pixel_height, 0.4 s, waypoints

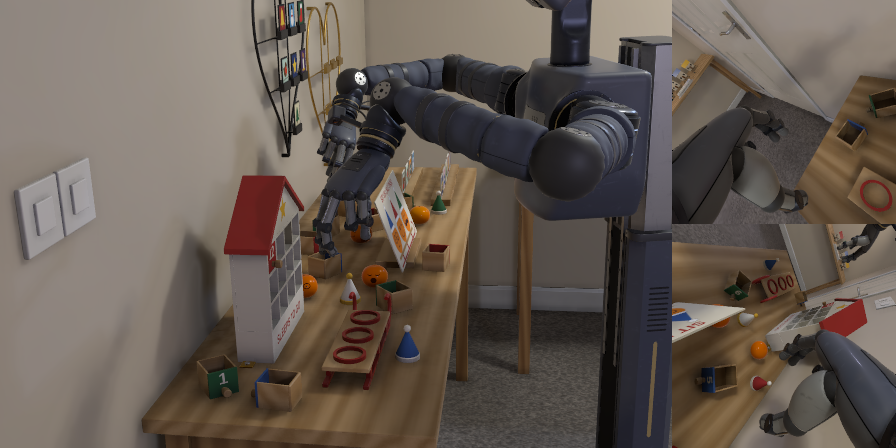R -26 447 1858, -40 91 -5, 12 0 -99, 72, tips 15 3 124, 24 90 126, 7 91 125, -10 41 66, -21 39 60. L 0 399 1240, 0 100 0, 65 0 76, 72, tips 15 -3 124, 24 -90 125, 7 -90 125, -10 -40 66, -21 -39 59. Base. Camera 667, -1 29 96, 100 4 0

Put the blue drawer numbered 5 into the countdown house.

R330212136495449512501t500500500i500500500m500500500r500500500l500500499 L346238268t500500500i500500500m500500500r500500500l500500500 B500500500
